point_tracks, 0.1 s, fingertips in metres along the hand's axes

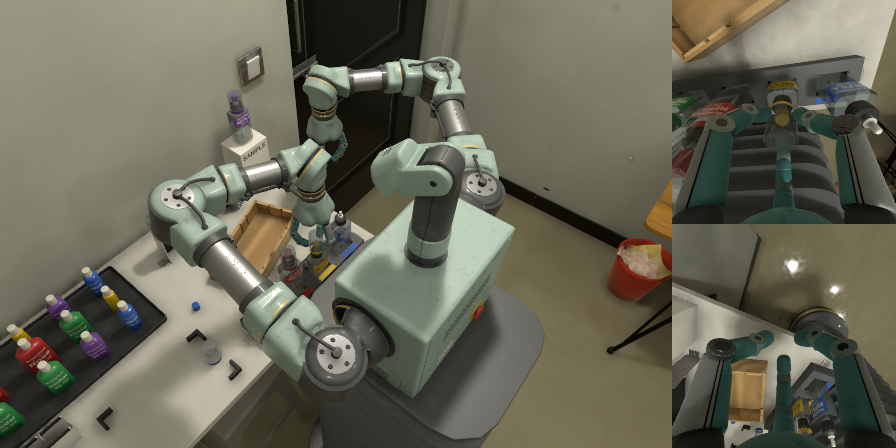R -27 -180 1361, 2 64 77, 71 53 -46, 28, tips 0 -22 147, 19 11 146, -19 11 147. L -46 37 1173, 4 68 73, 30 -71 64, 30, tips 0 20 146, 21 -13 146, -20 -12 146. Base. Camera 1958, -2 -64 -77
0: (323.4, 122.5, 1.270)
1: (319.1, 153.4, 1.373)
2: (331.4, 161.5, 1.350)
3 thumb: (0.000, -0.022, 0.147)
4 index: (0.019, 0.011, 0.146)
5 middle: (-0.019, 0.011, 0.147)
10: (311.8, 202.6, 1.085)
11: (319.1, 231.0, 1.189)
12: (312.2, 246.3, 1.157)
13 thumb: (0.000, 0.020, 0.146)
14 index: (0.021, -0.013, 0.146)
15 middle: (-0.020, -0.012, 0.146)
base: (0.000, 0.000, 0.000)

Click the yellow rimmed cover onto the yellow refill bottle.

0: (323.4, 122.5, 1.270)
1: (319.0, 153.4, 1.373)
2: (331.3, 161.6, 1.350)
4 index: (0.019, 0.011, 0.147)
5 middle: (-0.020, 0.011, 0.146)
10: (311.4, 202.8, 1.085)
11: (318.2, 233.3, 1.185)
12: (313.4, 244.1, 1.163)
13 thumb: (0.000, 0.013, 0.143)
14 index: (0.006, -0.007, 0.140)
15 middle: (-0.005, -0.006, 0.138)
